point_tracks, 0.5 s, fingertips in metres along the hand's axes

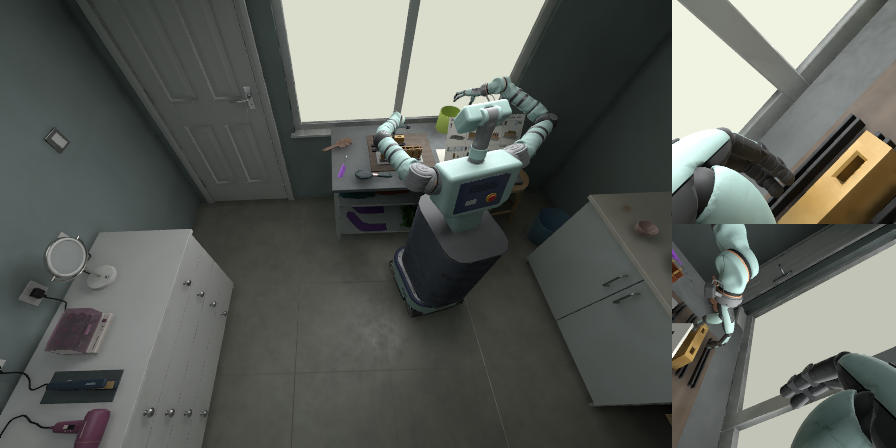R 704 -679 1567, -17 25 95, -93 -37 -7, 72, tips 13 -3 105, 17 81 105, 4 82 105. L 358 -567 1782, 4 56 83, 3 82 -56, 44, tips 13 -11 105, 18 -67 105, 3 -67 105. Base. Camera 1996, -4 -57 -82
0: (474.8, 86.3, 1.452)
1: (468.2, 105.0, 1.570)
2: (453.5, 98.4, 1.563)
3 thumb: (0.013, -0.003, 0.105)
4 index: (0.017, 0.081, 0.105)
5 middle: (0.004, 0.082, 0.105)
10: (393.9, 117.4, 1.683)
11: (392.1, 137.2, 1.764)
12: (390.6, 130.7, 1.800)
13 thumb: (0.013, -0.011, 0.105)
14 index: (0.018, -0.067, 0.105)
15 middle: (0.003, -0.067, 0.105)
base: (0.000, 0.000, 0.000)

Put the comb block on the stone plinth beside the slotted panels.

0: (474.8, 86.4, 1.452)
1: (468.2, 105.0, 1.570)
2: (453.5, 98.4, 1.563)
4 index: (0.017, 0.082, 0.105)
5 middle: (0.004, 0.081, 0.105)
10: (393.8, 118.2, 1.688)
11: (392.0, 137.9, 1.769)
12: (390.6, 131.5, 1.805)
14 index: (0.018, -0.068, 0.105)
